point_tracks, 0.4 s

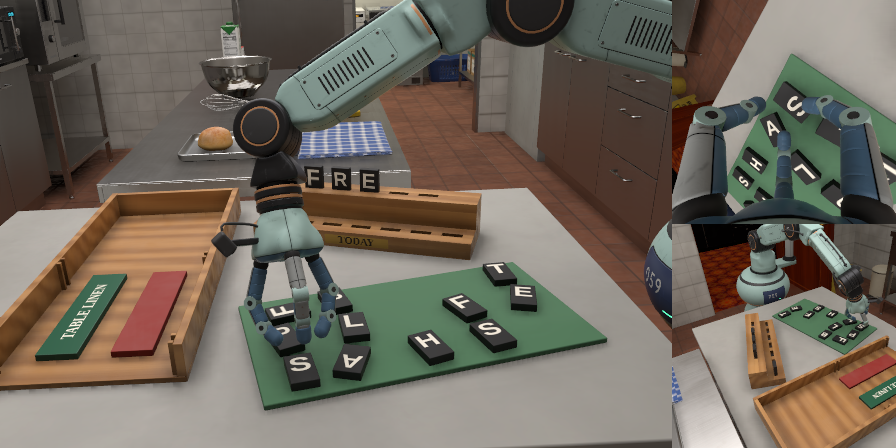R -45 131 790, 16 98 -10, -18 13 97, 48, tips 0 -32 147, 27 16 146, -28 16 147. Base. Camera 481, -4 -93 -37
0: (283.6, 233.4, 0.801)
1: (302.4, 330.7, 0.757)
2: (295.2, 328.8, 0.823)
3: (0.000, -0.032, 0.147)
4: (0.027, 0.016, 0.146)
5: (-0.028, 0.016, 0.147)
base: (0.000, 0.000, 0.000)

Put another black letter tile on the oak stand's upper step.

0: (282.9, 242.8, 0.801)
1: (301.2, 340.5, 0.755)
2: (293.9, 338.4, 0.821)
3: (0.000, -0.032, 0.146)
4: (0.027, 0.016, 0.147)
